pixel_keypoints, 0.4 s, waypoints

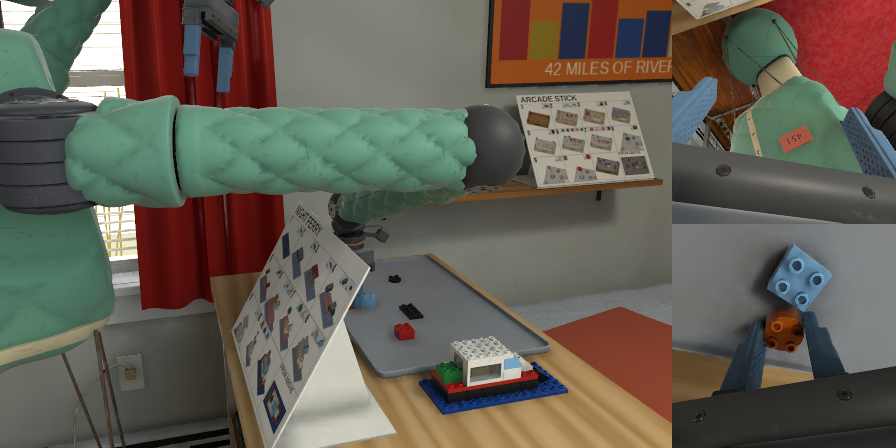R 31 165 1332, 1 96 26, 67 19 -72, 33. L -205 -235 966, -7 100 2, -22 1 -98, 110. Base. Camera 1336, -2 -96 -27

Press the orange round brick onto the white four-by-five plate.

R512531499510607491516611508 L377168500 B500500500
